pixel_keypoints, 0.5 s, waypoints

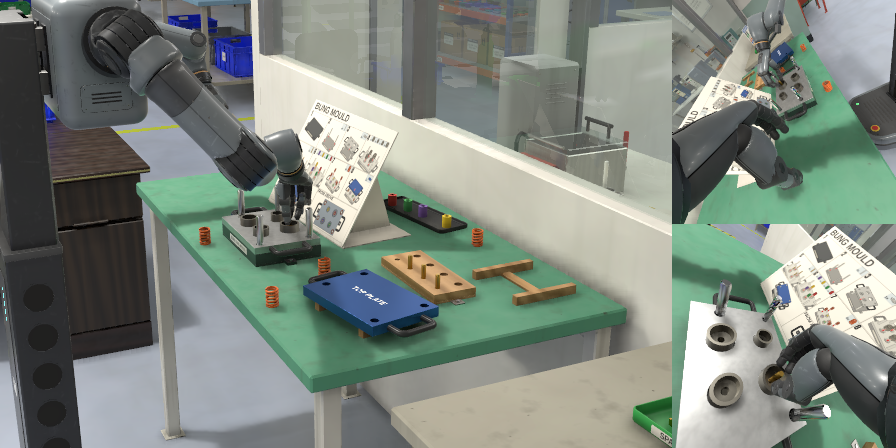R -106 -21 2318, -4 94 35, 29 -32 90, 22, tips 17 27 124, 25 66 125, 6 64 124, -13 40 62. L -330 -227 2582, 0 95 33, -64 -25 72, 61, tips 17 -8 124, 27 -85 125, 6 -86 125, -13 -40 67. Base. Camera 828, -1 -94 -33

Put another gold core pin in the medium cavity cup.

R456392494451472492459461496t500496500i500505500m500506500r500500505 L371301500366365499381373501t500500500i500500500r500500500 B500500500
